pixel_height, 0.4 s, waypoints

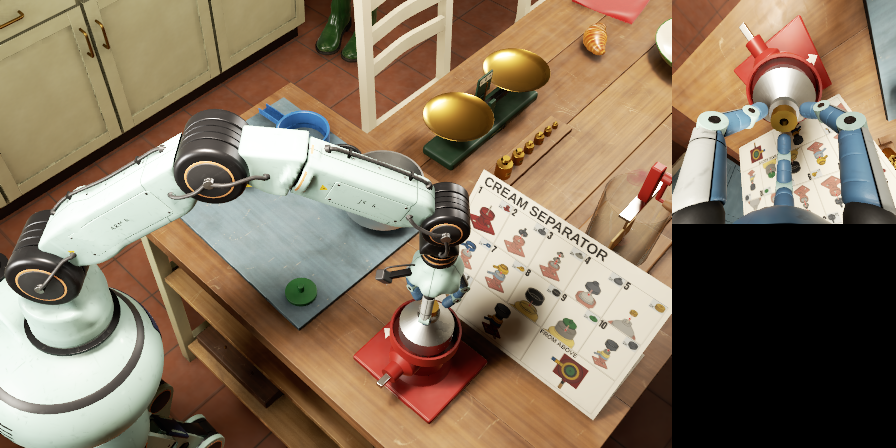R 162 1088 677, 1 100 0, 32 0 95, 42, tips 0 -29 147, 25 14 147, -25 15 146. Base. Camera 1303, 0 78 62, 100 0 0

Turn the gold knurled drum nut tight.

R430303216499391500499t500502500i498499500m502499500 B500500500
